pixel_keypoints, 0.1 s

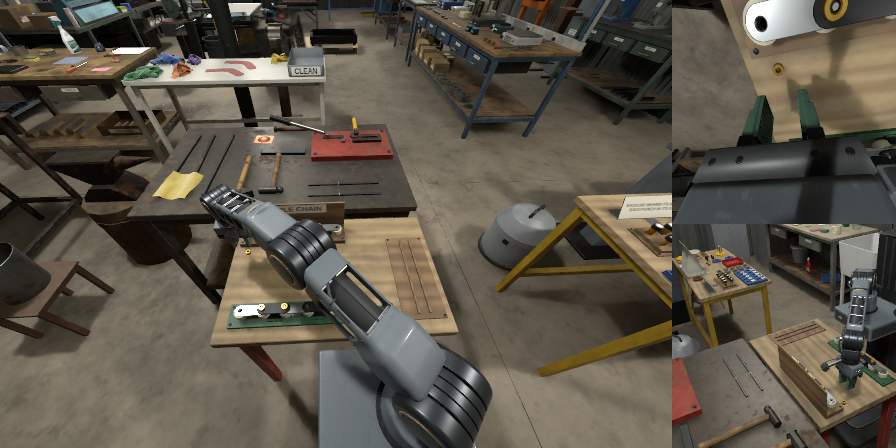R -304 52 792, 0 59 81, 100 -5 3, 32. Base. Camera 724, 0 -66 -75

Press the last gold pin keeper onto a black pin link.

R393492527398524525414524525 B500500500
